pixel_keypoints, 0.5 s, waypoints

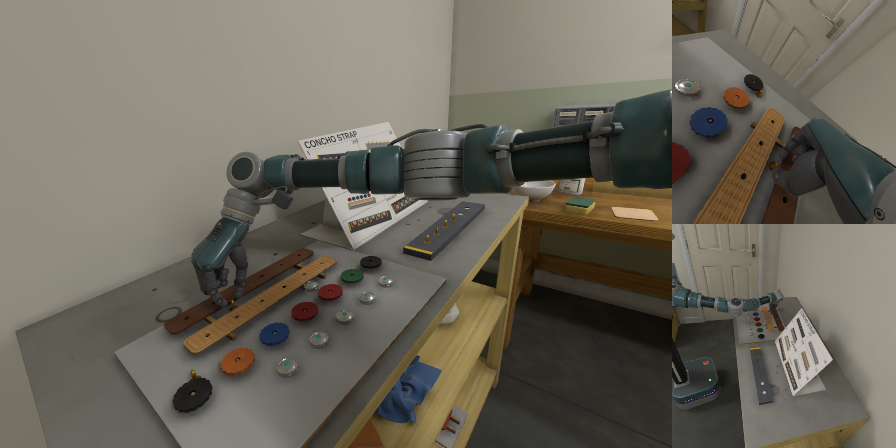R -192 130 560, 9 92 38, -65 34 -68, 6, tips 16 32 124, 15 63 126, 7 43 74, -9 40 66, -21 39 60. Base. Camera 352, -9 -92 -37

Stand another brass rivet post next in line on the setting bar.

R380525509402607512388620506t500500500i500500500m500500499r500500500l500500500
